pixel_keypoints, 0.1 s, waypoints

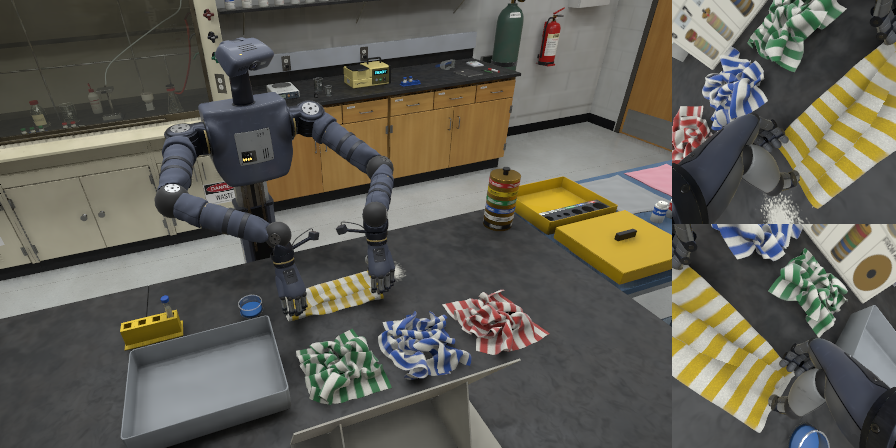R -119 225 1274, -10 64 76, 43 72 -54, 46, tips 15 17 124, 21 77 126, 4 77 125, -13 76 122, -28 80 109. L 114 175 1332, -1 62 79, -17 -78 61, 45, tips 15 -17 124, 21 -77 125, 4 -77 125, -13 -78 122, -28 -79 110. Base. Camera 899, -5 -85 -52

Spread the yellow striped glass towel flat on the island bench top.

R460582491456607489466635480t500499500i500500500m500500500r500502500l500500500 L541553492536577490542606480t500501500i500500500m500500500r500500500l501498500 B500500500
